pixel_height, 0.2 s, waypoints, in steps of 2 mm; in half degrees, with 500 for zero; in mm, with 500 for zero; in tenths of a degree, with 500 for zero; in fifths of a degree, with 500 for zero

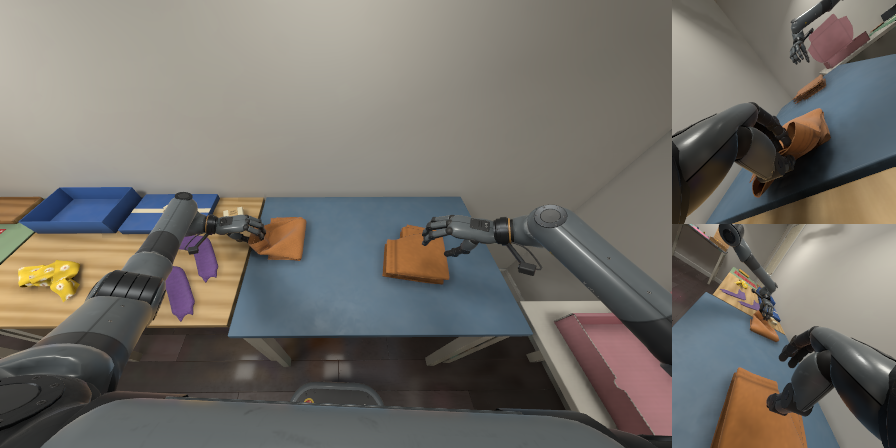R 279 507 347, -34 93 15, -84 -37 39, 54, tips 16 12 123, 27 82 125, 6 82 124, -16 83 121. L -276 637 468, 52 85 9, -84 53 -16, 13, tips 17 -34 122, 25 -64 124, 6 -64 124, -14 -62 121. Base. Head 2 50. Camera 1460, 0 77 64, 100 0 0

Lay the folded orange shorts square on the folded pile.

R437245477500500500501t500500500i500500500m500500500r500500500 L257238412500500500498t500498500i500500500m500501500r500501500 B500500500
